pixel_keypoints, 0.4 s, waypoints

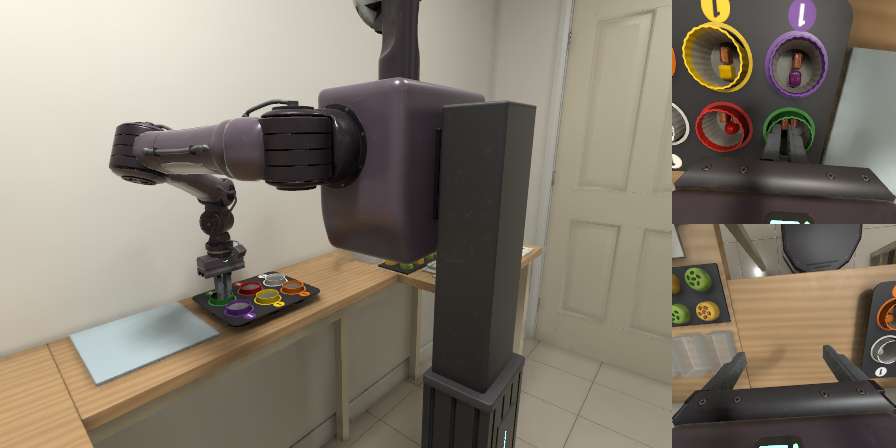R 31 29 1190, 2 97 22, -70 17 -69, 110. L -298 195 976, 2 97 23, -70 17 -69, 9. Base. Camera 442, -2 -97 -23

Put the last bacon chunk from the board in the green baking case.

R508458500 L384544500382611498394605503 B500500500
